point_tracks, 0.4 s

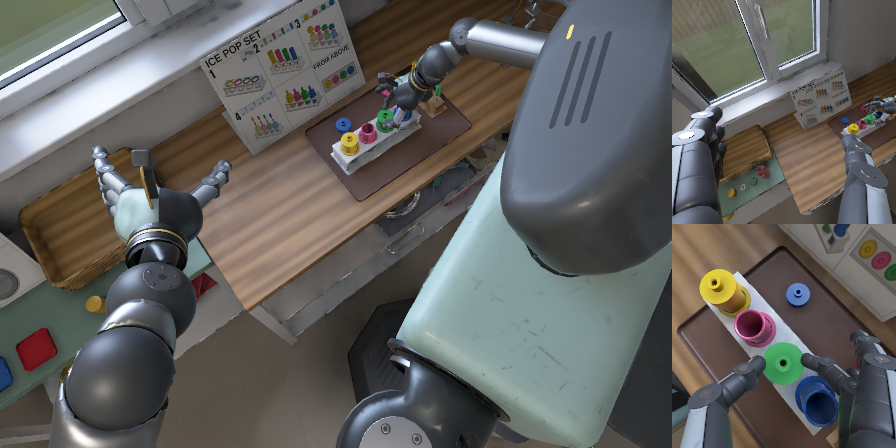R 139 -299 1204, -42 32 85, 3 -93 37, 37, tips 0 -29 144, 23 78 145, 0 26 146, -23 78 145. L -225 -70 577, -24 -62 75, 96 -5 27, 126, tips 0 76 145, 23 -74 147, 0 -74 147, -23 -74 147. Base. Camera 1902, -6 -37 -93
0: (410.4, 88.6, 1.103)
1: (385.6, 122.7, 1.194)
2: (385.4, 105.4, 1.215)
3: (0.000, -0.029, 0.144)
4: (0.023, 0.078, 0.145)
5: (0.000, 0.026, 0.146)
6: (-0.023, 0.078, 0.145)
10: (158.9, 226.4, 0.487)
11: (221.5, 168.2, 0.596)
12: (102.8, 170.6, 0.557)
13: (0.000, 0.076, 0.145)
14: (0.023, -0.074, 0.147)
15: (0.000, -0.074, 0.147)
16: (-0.023, -0.074, 0.147)
base: (0.000, 0.000, 0.000)

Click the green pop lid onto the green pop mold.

0: (409.9, 92.2, 1.114)
1: (385.4, 123.4, 1.208)
2: (385.3, 110.7, 1.223)
3: (0.000, 0.005, 0.130)
5: (0.000, -0.022, 0.119)
10: (157.9, 227.4, 0.487)
11: (220.7, 169.0, 0.596)
12: (102.0, 171.5, 0.557)
